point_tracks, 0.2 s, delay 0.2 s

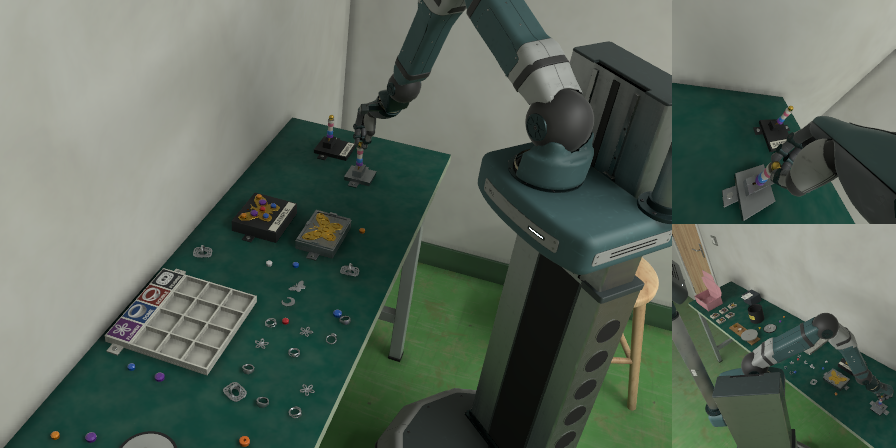R 69 -207 1910, -18 83 53, -32 -56 76, 2, tips 14 38 123, 25 59 126, 6 50 124. Base. Camera 1083, 6 -80 -60
0: (371.5, 98.3, 1.846)
1: (363.4, 143.6, 1.902)
2: (360.4, 139.5, 1.919)
3: (0.014, 0.038, 0.123)
4: (0.025, 0.059, 0.126)
5: (0.006, 0.050, 0.124)
base: (0.000, 0.000, 0.000)

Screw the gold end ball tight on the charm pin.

0: (371.4, 98.2, 1.846)
1: (365.1, 145.9, 1.892)
2: (358.5, 137.0, 1.928)
3: (0.015, 0.024, 0.124)
4: (0.024, 0.070, 0.125)
5: (0.007, 0.066, 0.124)
